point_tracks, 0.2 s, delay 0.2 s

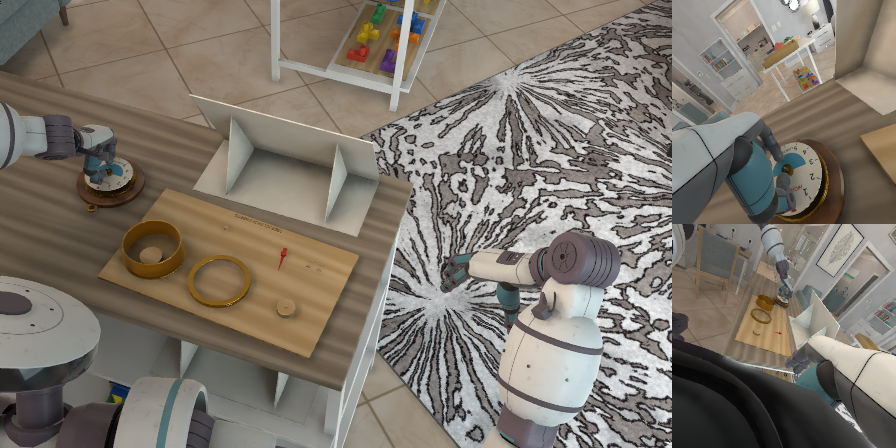R 262 148 1289, -7 65 76, -74 -55 40, 119, tips 21 -14 152, 30 130 154, 6 130 154. L -551 -128 1700, -5 61 79, -14 78 -61, 10, tips 24 -37 133, 26 -80 135, 9 -55 93. Base. Camera 2143, 6 -65 -76
0: (495.6, 264.8, 1.198)
1: (511.8, 327.7, 1.262)
2: (449.0, 282.4, 1.317)
3: (0.021, -0.014, 0.152)
4: (0.030, 0.130, 0.154)
5: (0.006, 0.130, 0.154)
10: (93.3, 133.7, 1.605)
11: (102.2, 174.0, 1.691)
12: (106.5, 164.9, 1.709)
13: (0.024, -0.037, 0.133)
14: (0.026, -0.080, 0.135)
15: (0.009, -0.055, 0.093)
base: (0.000, 0.000, 0.000)

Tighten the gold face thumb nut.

0: (495.5, 264.6, 1.198)
1: (511.7, 327.6, 1.262)
2: (449.0, 282.2, 1.317)
5: (0.006, 0.130, 0.155)
10: (95.4, 134.6, 1.605)
11: (107.2, 174.2, 1.692)
12: (101.1, 166.6, 1.705)
